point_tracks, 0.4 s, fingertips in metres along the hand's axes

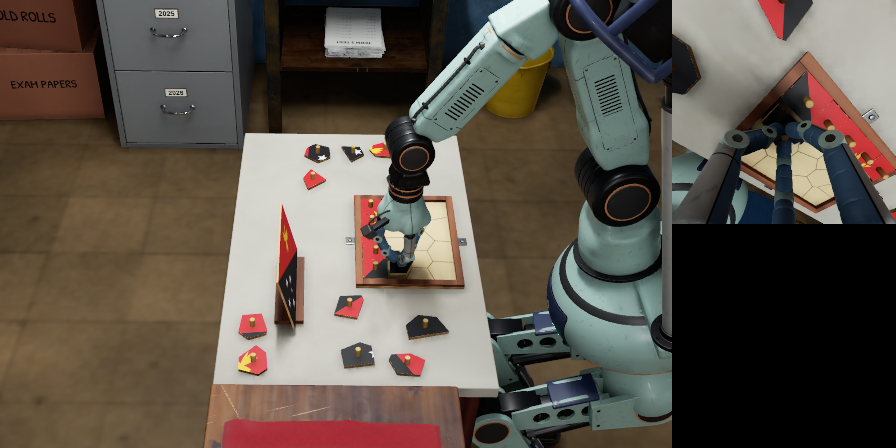R 117 59 1667, -1 75 66, -24 -64 73, 4, tips 0 -9 146, 9 5 146, -10 5 146. Base. Camera 1178, 1 -75 -66
0: (403.5, 205.2, 1.588)
1: (401.3, 260.0, 1.658)
2: (397.4, 251.2, 1.675)
3 thumb: (0.000, -0.009, 0.146)
4 index: (0.009, 0.005, 0.146)
5 middle: (-0.010, 0.005, 0.146)
base: (0.000, 0.000, 0.000)

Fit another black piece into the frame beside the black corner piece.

0: (403.7, 206.7, 1.590)
1: (401.1, 260.6, 1.662)
2: (397.9, 253.3, 1.677)
3 thumb: (0.000, 0.004, 0.140)
4 index: (-0.008, -0.004, 0.136)
5 middle: (0.007, -0.003, 0.136)
